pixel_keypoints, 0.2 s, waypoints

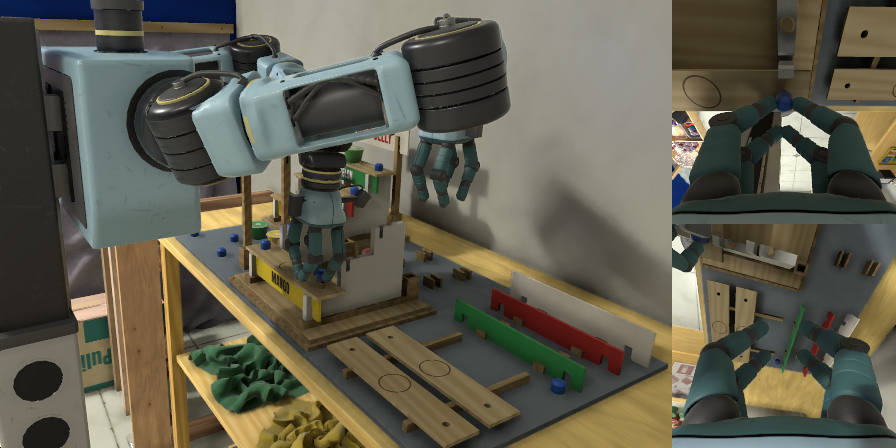R 164 -49 920, -3 95 32, 69 -21 70, 30, tips 18 -23 131, 19 23 131, -19 23 131, -19 -23 131. L -37 73 933, -10 96 27, 54 28 -80, 14, tips 19 15 131, 19 -14 131, -19 -7 131, -19 4 131. Base. Camera 477, 3 -95 -31

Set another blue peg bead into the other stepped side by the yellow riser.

R612334500597456502613447498t500500500i500500500m500500499r500499500 L483462501479577508472570496t500490496i500517493m500515492r500484491 B500500500
